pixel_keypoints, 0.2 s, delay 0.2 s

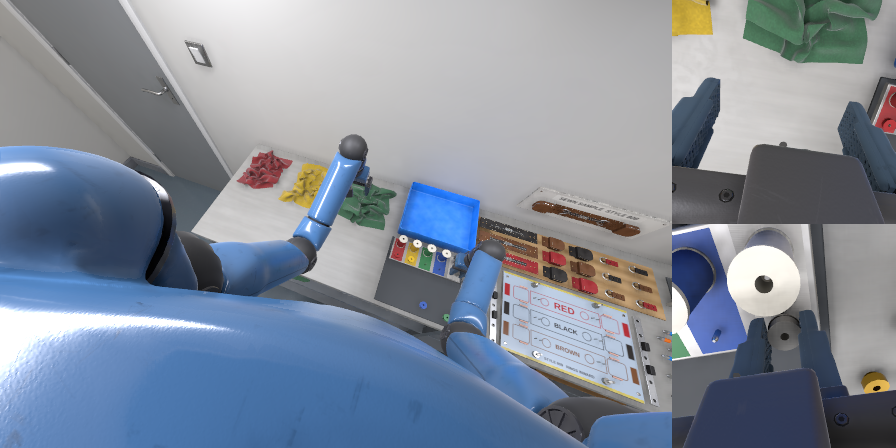R 474 191 898, 0 47 88, 93 32 -17, 25. L 63 -134 827, 7 30 95, 93 32 -17, 94. Base. Camera 1752, 0 -47 -88

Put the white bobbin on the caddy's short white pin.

R633558515613570512621574515 L516417500 B500500500
